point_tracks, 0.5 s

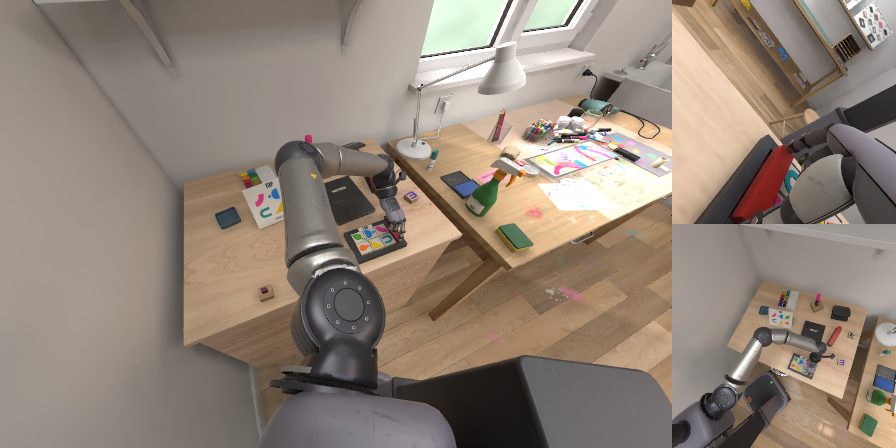R 181 17 712, 2 67 74, 38 68 -62, 53, tips 12 -6 104, 13 82 105, 5 38 52, -9 36 47. Base. Head -83 52. Camera 1408, 0 -62 -79
0: (399.2, 200.1, 0.623)
1: (385.9, 220.5, 0.735)
2: (398.2, 236.5, 0.690)
3: (0.012, -0.006, 0.104)
4: (0.013, 0.082, 0.105)
5: (0.005, 0.038, 0.052)
6: (-0.009, 0.036, 0.047)
base: (0.000, 0.000, 0.000)
head: (-1.451, 0.902)

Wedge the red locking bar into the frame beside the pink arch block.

0: (400.6, 204.4, 0.624)
1: (387.1, 223.6, 0.734)
2: (396.7, 237.1, 0.701)
3: (0.013, 0.014, 0.107)
4: (0.013, 0.062, 0.107)
6: (-0.008, 0.035, 0.048)
